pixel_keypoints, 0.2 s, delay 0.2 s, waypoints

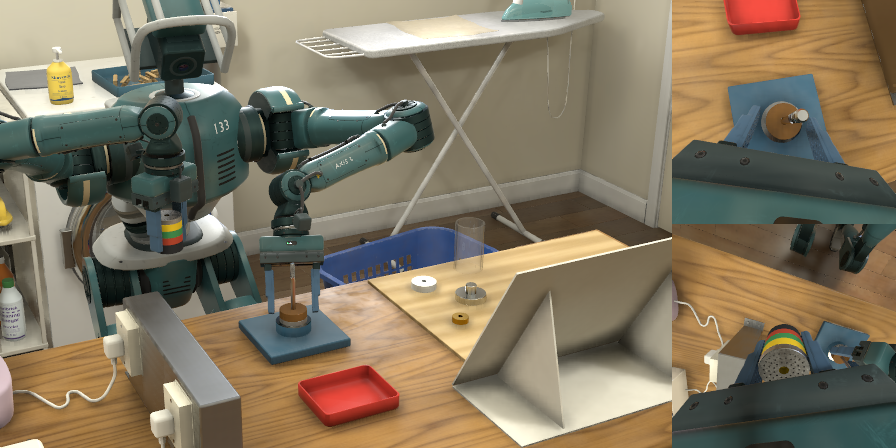R -279 24 1786, -1 93 38, 55 -31 77, 47. L -74 142 1863, 4 98 -19, -100 3 -5, 65. Base. Camera 902, 0 -92 -38

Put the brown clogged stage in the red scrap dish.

R329419500320528502345512498 L456519500438621500475619500 B499500500
